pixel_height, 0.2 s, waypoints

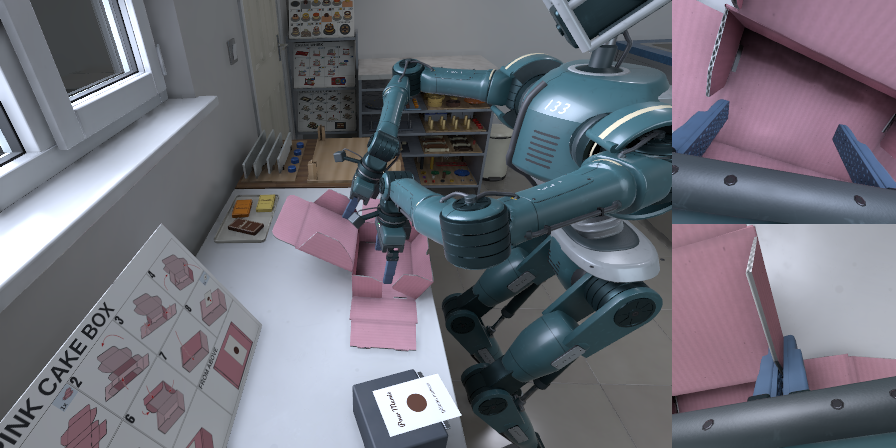R 8 541 891, -43 90 5, 11 0 99, 2. L 90 586 738, -11 99 5, -6 -6 100, 108. Base. Camera 641, -2 54 84, 100 4 0

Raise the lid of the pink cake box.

R348218083500499498498 L385250091509465493500 B500500500
